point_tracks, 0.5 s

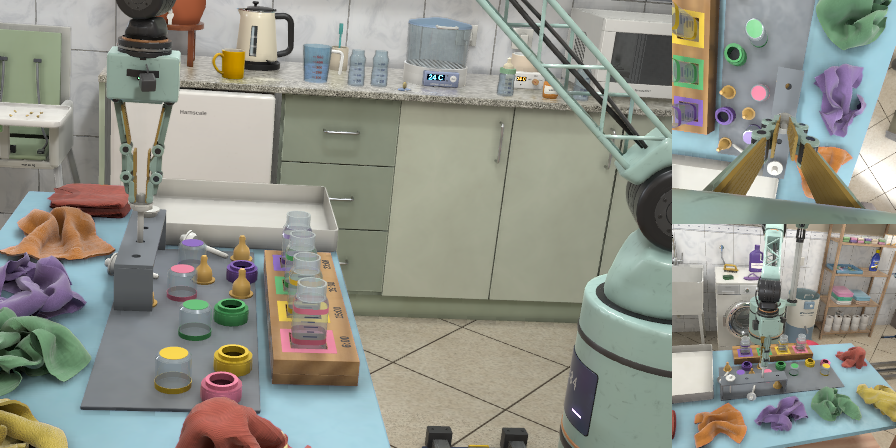R -344 -64 1696, -9 95 31, -99 -4 -14, 16. Base. Camera 683, 8 -95 -31
0: (142.1, 120.3, 1.659)
1: (150.7, 187.4, 1.699)
2: (130.0, 186.4, 1.694)
base: (0.000, 0.000, 0.000)

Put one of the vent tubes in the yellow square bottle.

0: (174.6, 88.1, 1.613)
1: (181.5, 157.8, 1.652)
2: (163.7, 157.0, 1.647)
